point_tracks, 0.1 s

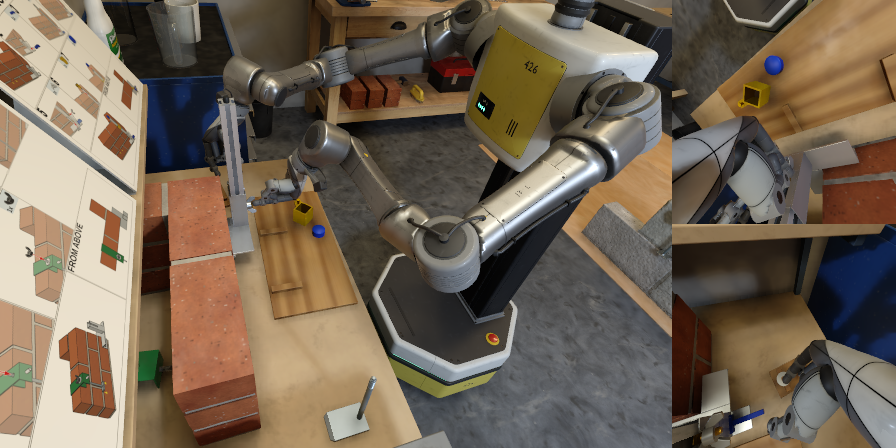R -278 -137 972, 18 95 26, -88 4 47, 34, tips 13 16 134, 16 85 135, 7 47 80, -11 43 71. L -186 -54 906, -93 37 7, -17 -24 -96, 0, tips 23 -48 87, 19 -51 134, 6 -47 81, -11 -43 71. Base. Camera 732, 9 -71 -70
0: (213.3, 121.3, 0.941)
1: (233.8, 168.1, 0.959)
2: (218.1, 170.4, 0.985)
3: (0.013, 0.016, 0.134)
4: (0.016, 0.085, 0.135)
5: (0.007, 0.047, 0.080)
6: (-0.011, 0.043, 0.071)
10: (303.0, 181.2, 0.897)
11: (254.9, 199.0, 0.896)
12: (257.9, 201.5, 0.915)
13: (0.023, -0.048, 0.087)
14: (0.019, -0.051, 0.134)
15: (0.006, -0.047, 0.081)
16: (-0.011, -0.043, 0.071)
base: (0.000, 0.000, 0.000)

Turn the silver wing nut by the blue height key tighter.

0: (213.3, 121.3, 0.941)
1: (233.8, 168.1, 0.959)
2: (218.2, 170.3, 0.985)
4: (0.016, 0.084, 0.135)
5: (0.007, 0.047, 0.079)
10: (298.7, 177.3, 0.901)
11: (250.7, 194.9, 0.900)
12: (253.8, 197.5, 0.919)
13: (0.023, -0.047, 0.087)
14: (0.019, -0.052, 0.134)
